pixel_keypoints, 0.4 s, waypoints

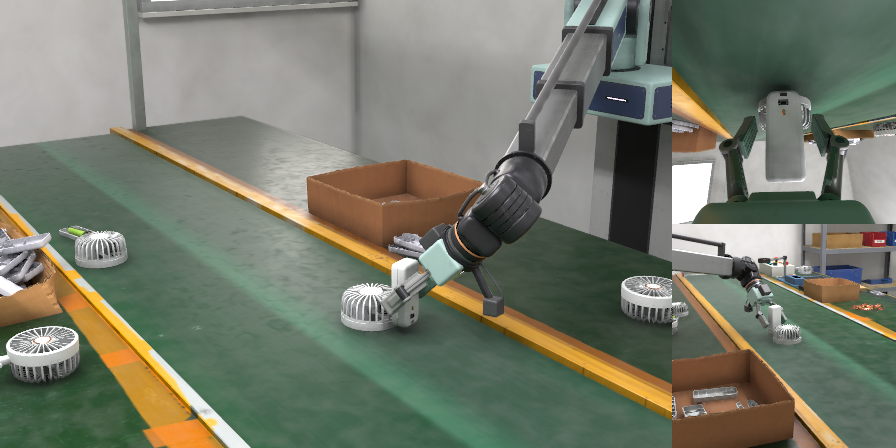R 103 109 1346, -55 56 62, -60 24 -76, 69. Camera 558, -1 -95 -30

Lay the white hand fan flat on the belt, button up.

R618542500576600489559615511
